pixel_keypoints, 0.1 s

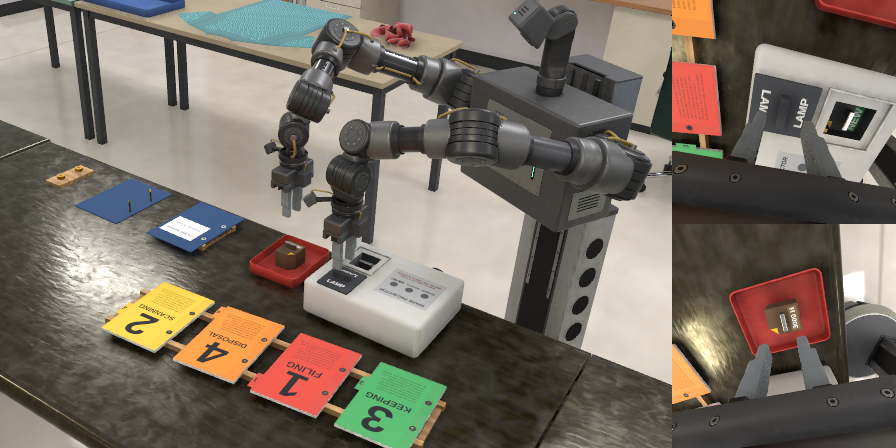R -108 -37 1897, -5 86 50, 55 -39 74, 30. L 17 78 1729, -5 86 50, 55 -40 74, 40. Base. Camera 1085, 5 -86 -50

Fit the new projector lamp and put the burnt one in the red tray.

R456410500449482500461470500 L509482499514543499499561499 B500500500
